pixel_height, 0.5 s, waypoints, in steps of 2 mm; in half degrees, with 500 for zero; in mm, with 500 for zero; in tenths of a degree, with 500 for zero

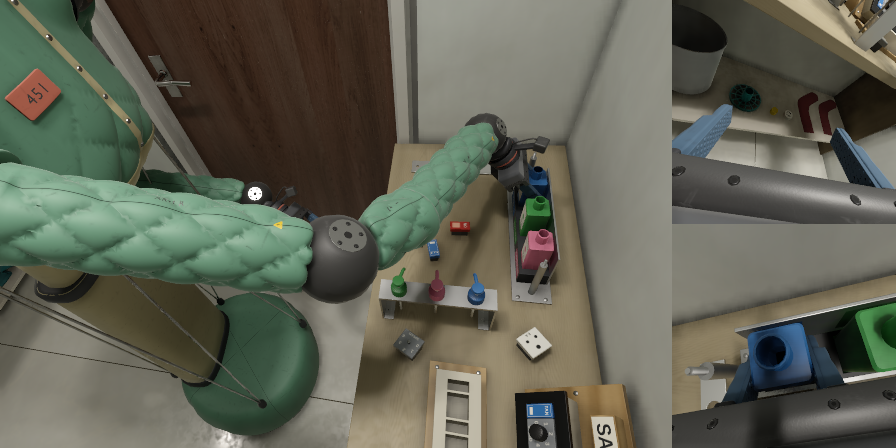R 332 805 635, 61 78 -12, -19 0 -98, 45. L -214 938 629, 74 44 -50, -39 -33 -86, 110. Base. Camera 1693, -14 80 58, 99 17 0

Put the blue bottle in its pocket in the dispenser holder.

R534187443501500501519 L316241378 B500500500
